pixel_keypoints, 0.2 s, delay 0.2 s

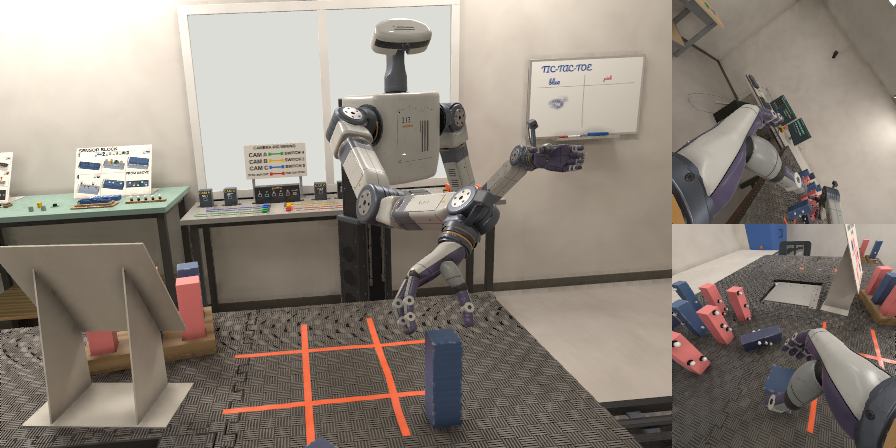R 164 155 802, 11 91 -40, -99 8 -10, 78, tips 15 0 124, 21 93 126, 4 93 125, -13 94 122, -28 93 108. L 585 -195 1340, -48 9 -88, -88 -7 47, 96, tips 15 12 123, 21 -106 124, 4 -106 125, -13 -107 122, -28 -104 102. Base. Camera 534, -5 -97 -25

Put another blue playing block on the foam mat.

R547487536587581541528590538t500500500i500500500m500501500r500500500l500502499 L721392500 B500500500
